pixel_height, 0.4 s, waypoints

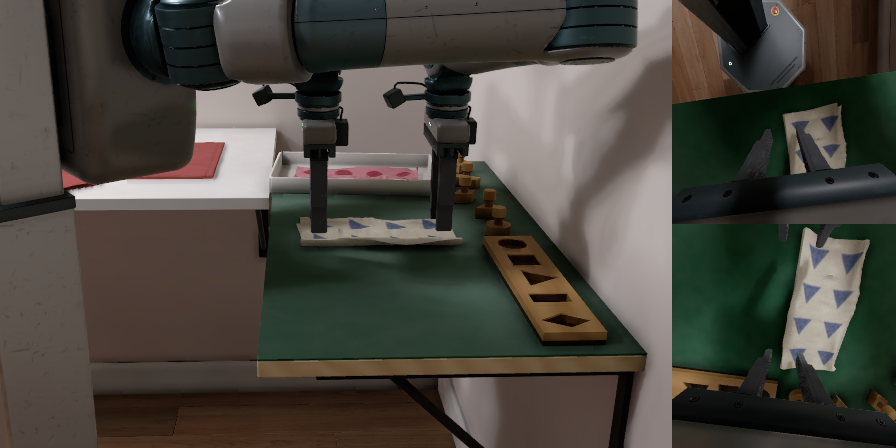R 170 415 1212, 0 100 2, -6 -2 100, 44. L -24 416 1201, 0 100 2, -5 -2 100, 44. Base. Camera 466, 0 33 94, 100 -1 0

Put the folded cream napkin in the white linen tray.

R444237013500500500483 L321240011500500500483 B500500500
